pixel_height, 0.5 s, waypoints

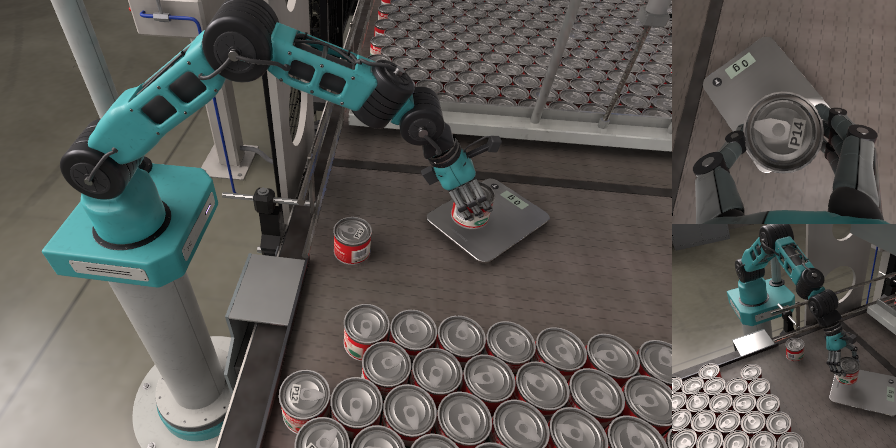R 262 619 682, 56 83 3, 4 1 -100, 68, tips 0 -42 122, 19 37 123, 0 40 123, -19 38 123. Camera 726, 0 71 70, 100 1 0

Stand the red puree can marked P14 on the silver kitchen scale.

R482192099500498499485t500531495i500483498m500479498r500481498
